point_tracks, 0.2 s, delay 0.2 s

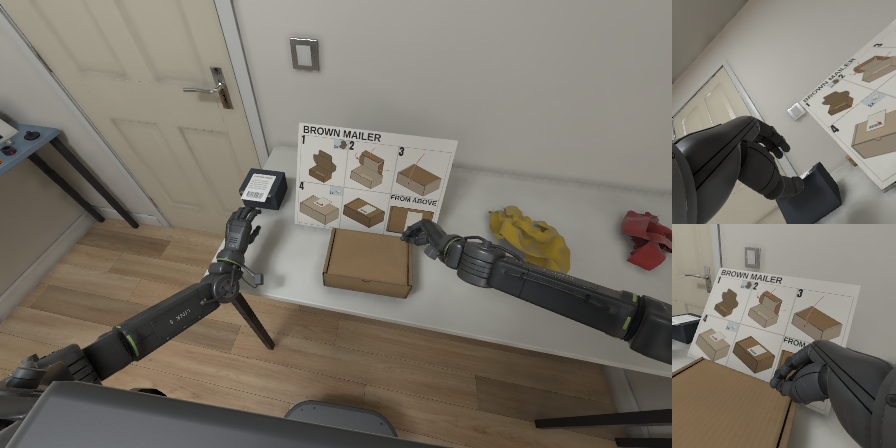R 174 39 676, -54 31 78, 16 -87 46, 0, tips 12 43 102, 21 40 104, 3 43 106, -10 51 102, -23 43 92. L -213 -9 740, 20 -40 89, -7 90 42, 34, tips 13 -16 105, 18 -63 105, 3 -63 105, -11 -63 102, -23 -64 92. Base. Head 8 52. Camera 683, 0 -61 -79
0: (447.0, 223.7, 0.583)
1: (405.1, 242.4, 0.672)
2: (405.4, 235.1, 0.681)
3: (0.012, 0.043, 0.102)
4: (0.021, 0.040, 0.104)
5: (0.003, 0.043, 0.106)
6: (-0.010, 0.051, 0.102)
7: (-0.023, 0.043, 0.092)
10: (232.6, 239.7, 0.632)
11: (256.8, 228.4, 0.751)
12: (255.8, 210.3, 0.728)
13: (0.013, -0.016, 0.105)
14: (0.018, -0.063, 0.105)
15: (0.003, -0.063, 0.105)
16: (-0.011, -0.063, 0.102)
17: (-0.023, -0.064, 0.092)
base: (0.000, 0.000, 0.000)
head: (0.141, 0.908)

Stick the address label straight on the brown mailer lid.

0: (446.8, 223.6, 0.583)
1: (405.0, 242.3, 0.672)
2: (405.3, 235.0, 0.681)
3: (0.009, 0.040, 0.103)
4: (0.021, 0.041, 0.104)
5: (0.003, 0.041, 0.105)
6: (-0.010, 0.052, 0.102)
10: (226.5, 224.2, 0.690)
11: (248.3, 214.2, 0.808)
12: (246.9, 197.1, 0.783)
14: (0.017, -0.063, 0.105)
16: (-0.011, -0.064, 0.102)
